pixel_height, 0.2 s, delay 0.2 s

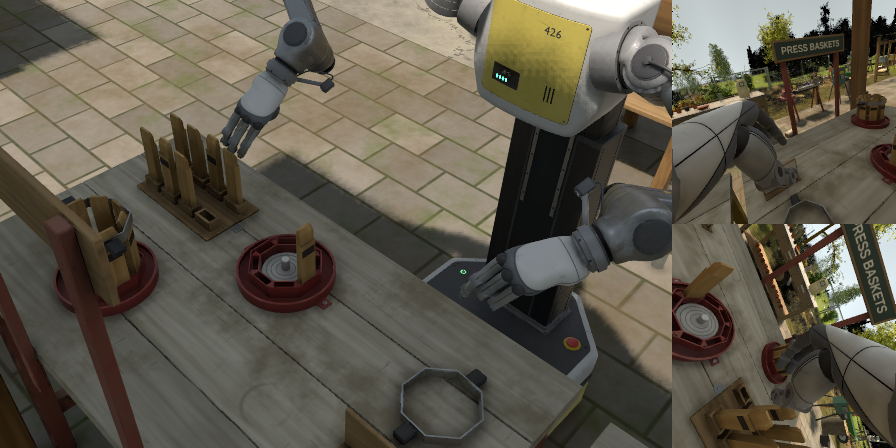R -178 825 1177, -44 89 10, -39 -9 -92, 32, tips 15 27 134, 25 75 136, 7 75 135, -11 76 131. L 214 746 705, -50 83 23, 79 33 51, 24, tips 14 -22 134, 17 -79 135, 7 -47 80, -11 -44 71. Base. Camera 1048, 0 66 75, 100 -1 0

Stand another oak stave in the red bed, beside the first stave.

R231142189511544497499t500500500r500499500 L481289302500500500501t500499500i500501500m500500500r500500500 B500500500
